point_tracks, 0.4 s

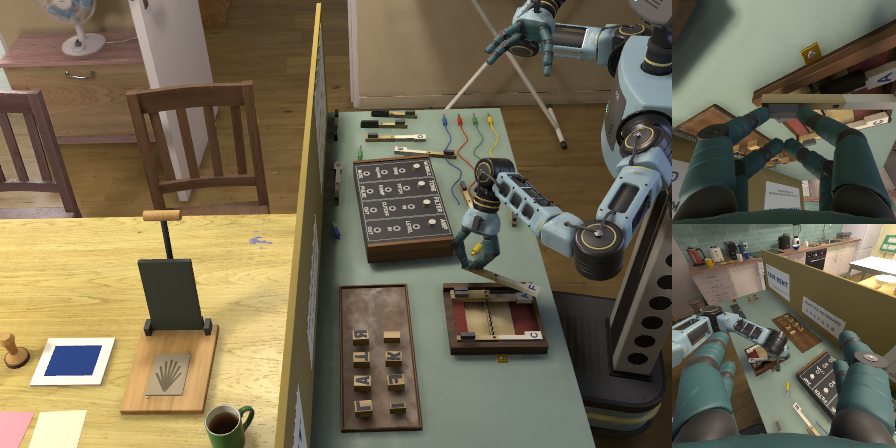R 407 -366 1540, -46 83 -31, -84 -30 45, 112, tips 19 -66 131, 19 66 131, -19 66 131, -19 -66 131. L 315 90 1615, -18 93 33, 85 31 -42, 26, tips 19 20 131, 19 -22 131, -19 -7 127, -19 8 127. Base. Camera 1264, -4 -74 -67
0: (537.9, 19.0, 1.577)
1: (546.7, 64.7, 1.510)
2: (489.9, 53.1, 1.569)
3: (0.019, -0.066, 0.131)
4: (0.019, 0.066, 0.131)
5: (-0.019, 0.066, 0.131)
6: (-0.019, -0.066, 0.131)
10: (482.6, 213.7, 1.576)
11: (479.2, 265.0, 1.605)
12: (460.8, 258.4, 1.625)
13: (0.019, 0.020, 0.131)
14: (0.019, -0.022, 0.131)
15: (-0.019, -0.007, 0.127)
16: (-0.019, 0.008, 0.127)
base: (0.000, 0.000, 0.000)

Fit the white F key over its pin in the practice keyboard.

0: (537.9, 19.0, 1.577)
1: (546.7, 64.8, 1.510)
2: (489.9, 53.0, 1.569)
10: (467.9, 243.5, 1.512)
11: (473.6, 294.9, 1.542)
12: (459.5, 294.7, 1.546)
13: (0.019, 0.010, 0.128)
14: (0.019, -0.007, 0.126)
16: (-0.019, 0.007, 0.127)
